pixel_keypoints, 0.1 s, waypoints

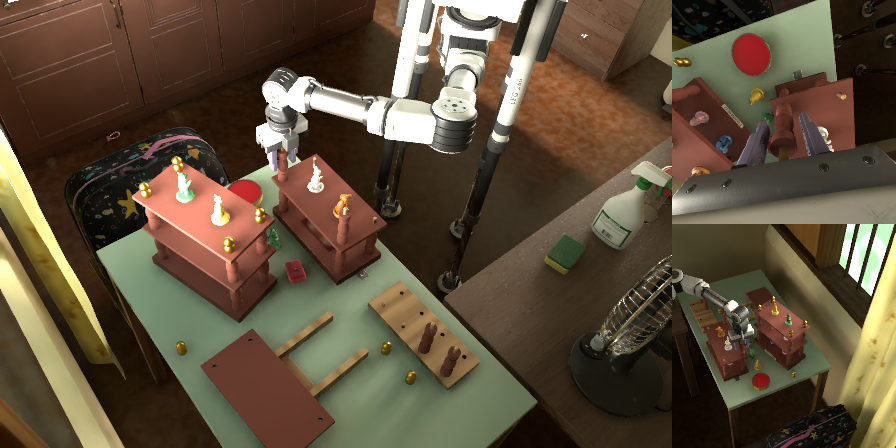R -127 -150 1466, -6 61 79, 82 -43 39, 42. Base. Camera 1276, 5 -61 -79

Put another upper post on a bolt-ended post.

R445319454434385457457371458 B500500500
